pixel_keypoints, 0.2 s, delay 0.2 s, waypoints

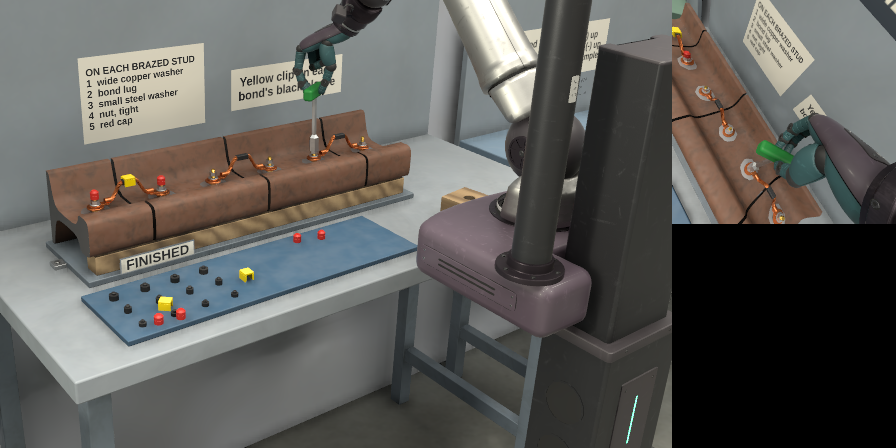R -43 -273 1795, -3 91 40, -91 -20 37, 14, tips 13 33 124, 24 61 125, 6 63 125, -10 43 56, -22 42 51. Base. Camera 1539, 4 -91 -41

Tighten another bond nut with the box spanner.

R480209501480300500477297503t505532486i497484494m500484493r500500500l501499501 B499500500
